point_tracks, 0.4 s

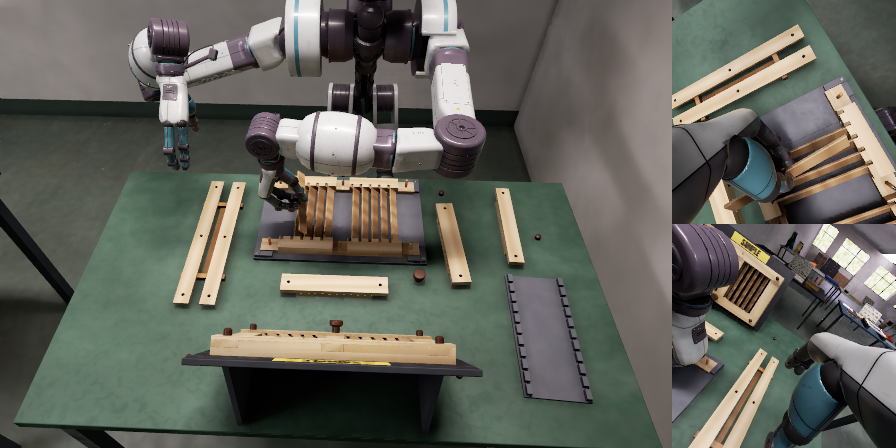R -375 -202 1187, -1 64 76, -3 76 -64, 119, tips 21 -14 152, 30 130 154, 6 130 155. L -101 -68 1286, 68 43 60, 73 -49 -48, 0, tips 21 -48 153, 34 -69 155, 8 -69 154. Base. Camera 1055, 0 -65 -76
0: (175.2, 103.6, 1.096)
1: (193.5, 126.1, 1.232)
2: (180.5, 162.0, 1.143)
3: (0.021, -0.014, 0.152)
4: (0.030, 0.130, 0.154)
5: (0.006, 0.130, 0.155)
10: (264.7, 176.7, 1.214)
11: (300.7, 196.3, 1.281)
12: (295.6, 200.0, 1.290)
13: (0.021, -0.048, 0.153)
14: (0.034, -0.069, 0.155)
15: (0.008, -0.069, 0.154)
base: (0.000, 0.000, 0.000)

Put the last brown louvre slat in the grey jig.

0: (175.0, 103.5, 1.096)
1: (193.5, 126.1, 1.232)
2: (180.5, 161.9, 1.142)
3: (0.021, -0.013, 0.152)
10: (241.9, 173.2, 1.269)
11: (278.3, 194.0, 1.327)
12: (273.8, 197.3, 1.338)
13: (0.023, -0.065, 0.147)
14: (0.032, -0.060, 0.151)
15: (0.008, -0.062, 0.151)
